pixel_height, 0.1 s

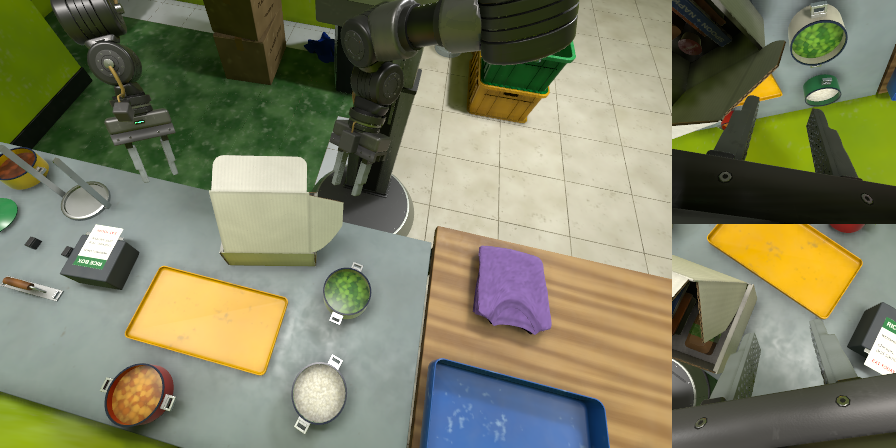R -360 573 416, 15 81 -57, -84 -20 -50, 47. L 39 572 393, -23 81 -54, 74 -22 -64, 45. Base. Camera 850, 2 89 46, 100 -3 0

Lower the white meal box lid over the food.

R158171277 L346183278 B496500501
